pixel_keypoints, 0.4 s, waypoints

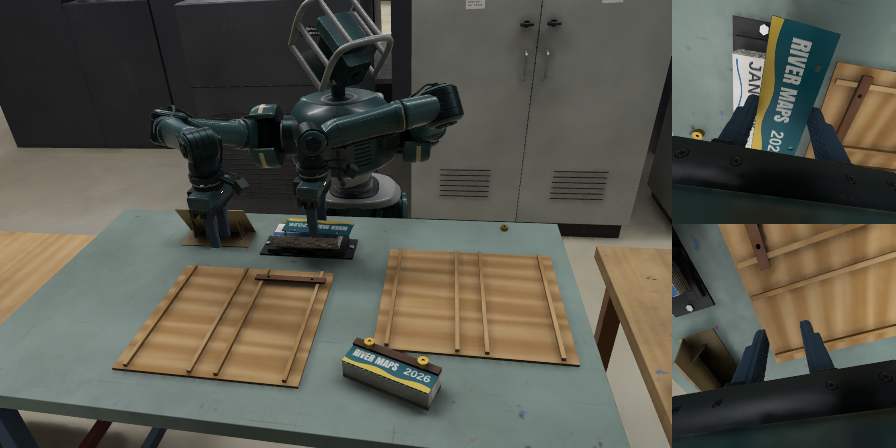R -248 27 1104, 7 86 50, -25 51 -83, 36. L -42 1 1190, 6 86 51, -25 51 -82, 55. Base. Camera 696, -7 -86 -51

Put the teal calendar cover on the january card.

R373442500 L477429500476510502486488498 B449452535
